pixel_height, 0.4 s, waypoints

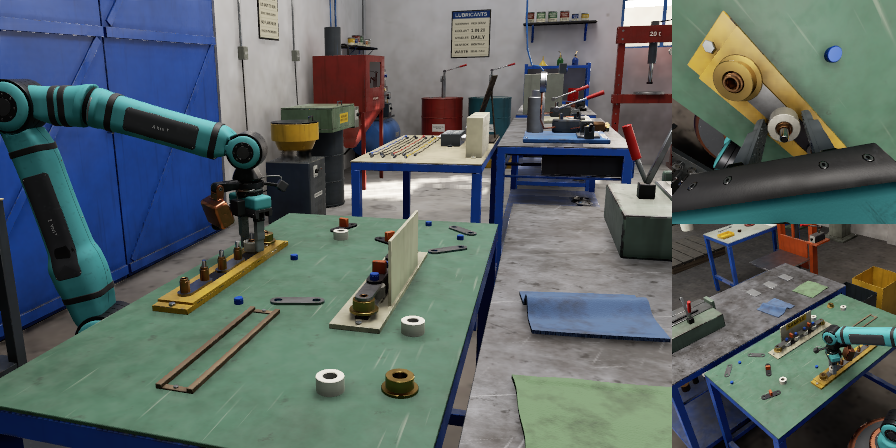R -208 392 1423, 0 100 0, 67 0 -74, 49. Base. Camera 429, 0 24 97, 100 2 0

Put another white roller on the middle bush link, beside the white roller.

R256231064500500500507 B500500500
